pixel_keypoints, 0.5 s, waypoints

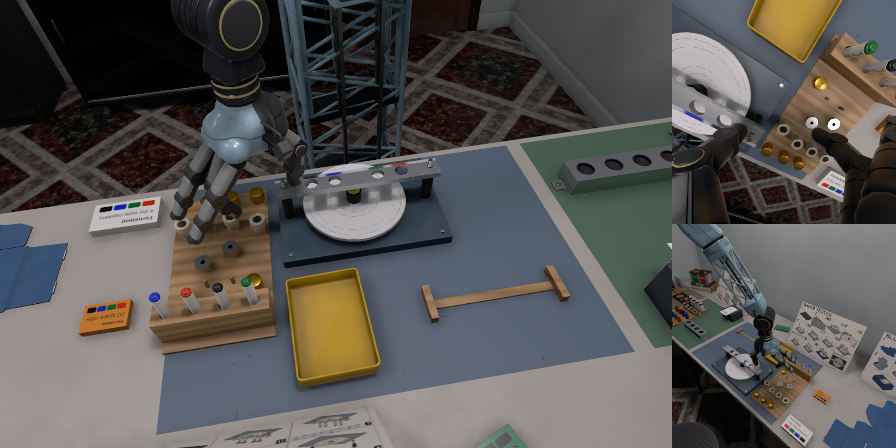R -120 -51 691, 3 67 75, -79 48 -39, 87, tips 0 -62 176, 30 125 157, 0 48 178, -30 124 157. Base. Camera 620, -6 -64 -77

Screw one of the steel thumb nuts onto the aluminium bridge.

R345426506392506478344509539t500516500i500499500m500485500r500500500
